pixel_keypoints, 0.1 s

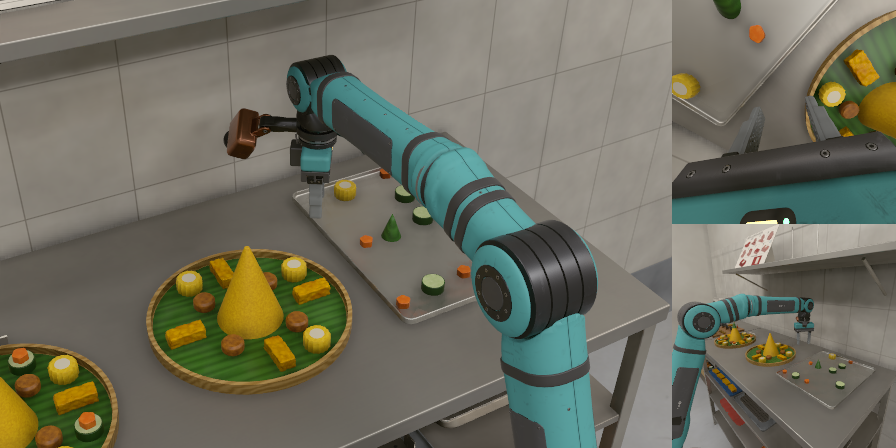R -33 -40 1618, -2 81 58, -6 58 -81, 54. Base. Camera 1023, 2 -81 -58

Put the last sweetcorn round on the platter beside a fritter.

R497357537495427534498461536 B500500500
